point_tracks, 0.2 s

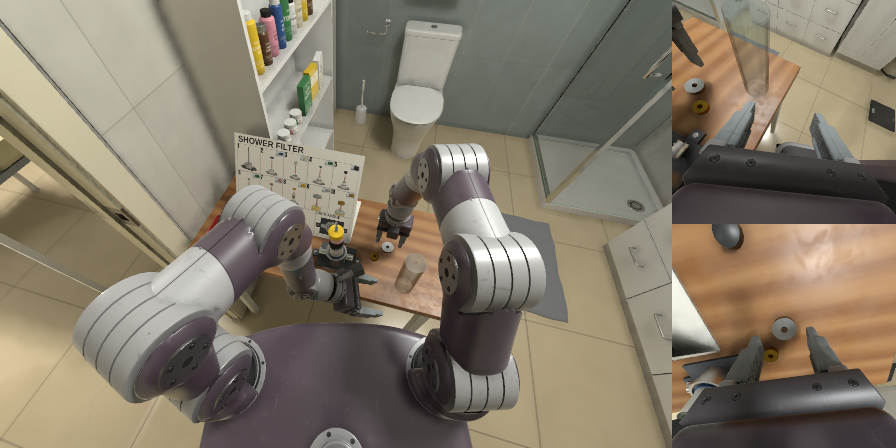R 174 51 882, 0 56 83, 96 24 -16, 61. L 100 194 723, 79 30 54, 6 83 -55, 78. Base. Head 0 56. Camera 817, 0 -56 -83
0: (395.6, 217.5, 0.783)
1: (376.6, 235.7, 0.889)
2: (401.2, 241.9, 0.876)
10: (337.4, 288.5, 0.658)
11: (375.5, 314.9, 0.696)
12: (370.3, 278.6, 0.749)
base: (0.000, 0.000, 0.000)
head: (-0.002, 0.978)

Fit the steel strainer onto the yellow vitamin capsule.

0: (394.5, 221.3, 0.798)
1: (376.0, 238.7, 0.905)
2: (400.1, 244.9, 0.891)
10: (337.4, 288.3, 0.658)
11: (375.4, 314.7, 0.696)
12: (370.3, 278.5, 0.750)
head: (-0.001, 0.976)
